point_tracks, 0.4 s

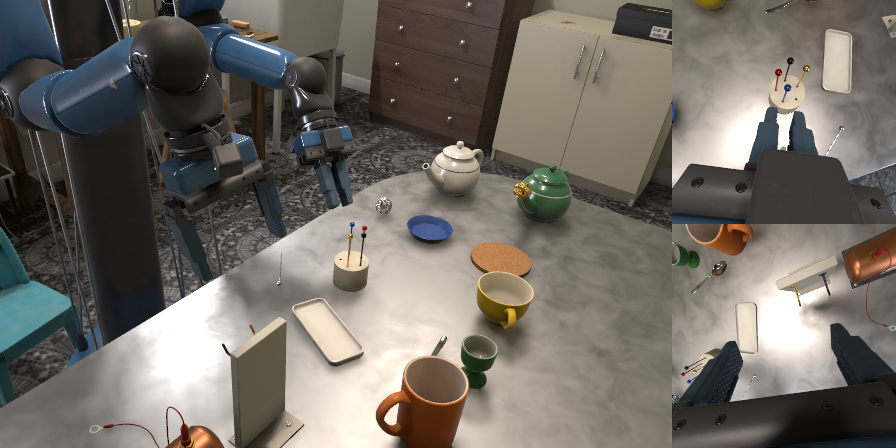R -112 26 667, 23 86 46, -75 46 -48, 94. L 6 -42 986, 27 96 -10, -88 20 -42, 16. Camera 614, 6 -85 -53
0: (204.6, 150.9, 0.612)
1: (277.6, 222.8, 0.695)
2: (196.5, 269.2, 0.640)
10: (319.9, 133.1, 0.997)
11: (329.0, 200.7, 0.978)
12: (347.3, 196.9, 0.993)

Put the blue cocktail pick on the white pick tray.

0: (204.6, 150.9, 0.612)
1: (277.6, 222.8, 0.695)
2: (196.6, 269.2, 0.640)
10: (320.2, 136.0, 0.998)
11: (329.3, 203.5, 0.979)
12: (347.6, 199.7, 0.994)
